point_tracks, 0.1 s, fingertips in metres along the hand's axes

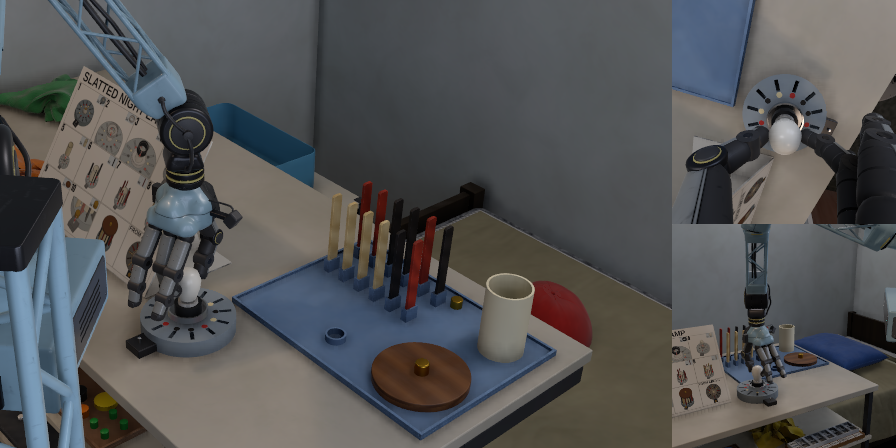R -243 86 1707, -5 86 50, -54 40 -74, 39, tips 0 -31 175, 30 108 170, 0 31 178, -30 95 176. Base. Camera 1053, 5 -86 -51
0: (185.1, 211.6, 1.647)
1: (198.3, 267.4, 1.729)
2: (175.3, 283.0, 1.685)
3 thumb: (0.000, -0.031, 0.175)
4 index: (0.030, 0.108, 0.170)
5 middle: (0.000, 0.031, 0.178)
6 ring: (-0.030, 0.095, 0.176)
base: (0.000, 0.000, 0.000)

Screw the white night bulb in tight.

0: (185.6, 211.4, 1.647)
1: (199.4, 266.9, 1.730)
2: (174.8, 283.4, 1.684)
3 thumb: (0.000, -0.033, 0.176)
5 middle: (0.000, 0.033, 0.177)
